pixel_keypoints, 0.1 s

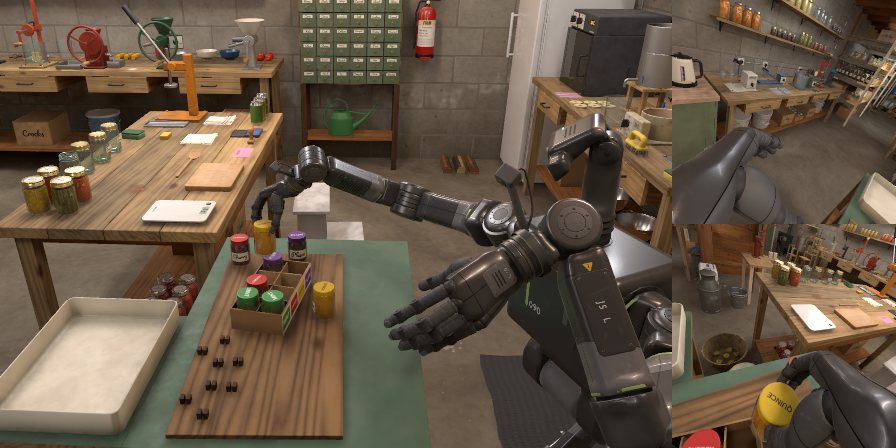R -189 2 1525, -25 95 20, -68 -32 66, 48, tips 15 14 124, 24 78 125, 6 77 125, -10 43 56, -22 42 51. L 100 106 759, -73 38 57, 46 -34 82, 96, tips 15 12 123, 21 -106 124, 4 -106 125, -13 -107 122, -28 -104 102. Base. Camera 871, 0 -90 -43

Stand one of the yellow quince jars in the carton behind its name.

R438445485434516488421506480t503529493i498484497m500486496r500500500l501500500 L653573500588590500558650500 B500500500
